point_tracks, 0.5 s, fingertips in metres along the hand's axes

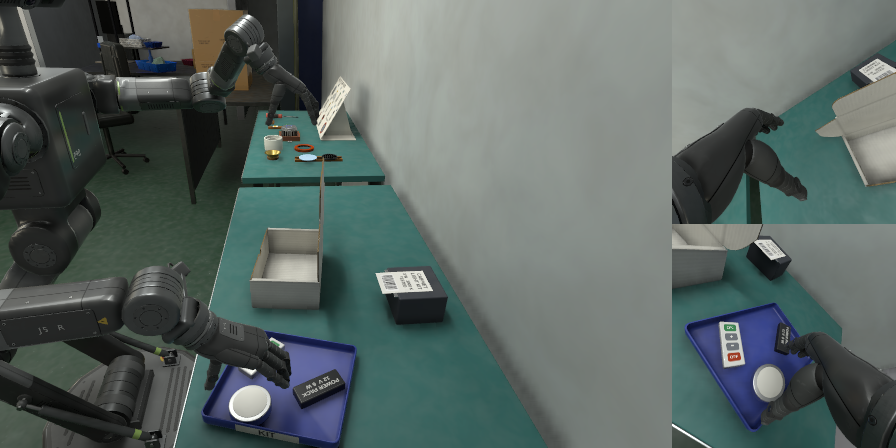R -148 254 648, -3 87 48, 97 -10 23, 96, tips 15 -12 123, 21 106 124, 4 106 125, -13 107 122, -28 104 102. L -114 -267 1010, -3 87 48, -98 7 -19, 96, tips 15 12 123, 21 -106 124, 4 -106 125, -13 -107 122, -28 -104 102. Base. Camera 616, 3 -88 -48
0: (239.3, 321.4, 0.590)
1: (209.4, 382.4, 0.635)
2: (280.7, 369.3, 0.662)
3 thumb: (0.015, -0.012, 0.123)
4 index: (0.021, 0.106, 0.124)
5 middle: (0.004, 0.106, 0.125)
6 ring: (-0.013, 0.107, 0.122)
7 little: (-0.028, 0.104, 0.102)
10: (289.8, 70.2, 0.952)
11: (268.2, 120.0, 0.999)
12: (313.1, 119.2, 1.021)
13 thumb: (0.015, 0.012, 0.123)
14 index: (0.021, -0.106, 0.124)
15 middle: (0.004, -0.106, 0.125)
16 ring: (-0.013, -0.107, 0.122)
17 little: (-0.028, -0.104, 0.102)
base: (0.000, 0.000, 0.000)

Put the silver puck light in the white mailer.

0: (239.8, 327.3, 0.594)
1: (210.8, 387.4, 0.639)
2: (280.0, 374.6, 0.665)
3 thumb: (0.015, -0.007, 0.124)
4 index: (0.021, 0.101, 0.125)
5 middle: (0.004, 0.101, 0.125)
6 ring: (-0.013, 0.102, 0.122)
7 little: (-0.028, 0.101, 0.104)
10: (289.7, 70.2, 0.952)
11: (268.2, 120.0, 0.999)
12: (313.1, 119.1, 1.021)
